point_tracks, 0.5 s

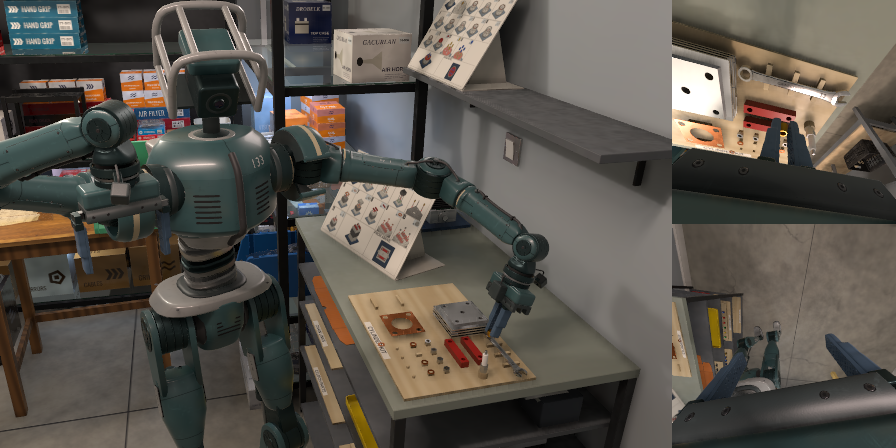R -326 49 949, -1 92 40, -82 22 -53, 110. L 357 240 1376, -32 91 28, 28 37 -88, 11. Base. Camera 842, 1 -92 -40
0: (116.6, 181.8, 0.902)
1: (166.7, 244.3, 0.984)
2: (83.5, 264.7, 0.915)
10: (513.6, 282.3, 1.343)
11: (496.0, 332.4, 1.362)
12: (489.0, 325.3, 1.389)
base: (0.000, 0.000, 0.000)

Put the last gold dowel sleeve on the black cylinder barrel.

0: (116.7, 181.7, 0.902)
1: (166.7, 244.3, 0.984)
2: (83.5, 264.7, 0.915)
10: (513.4, 281.8, 1.342)
11: (495.4, 331.6, 1.363)
12: (489.0, 325.0, 1.388)
base: (-0.008, 0.003, 0.000)
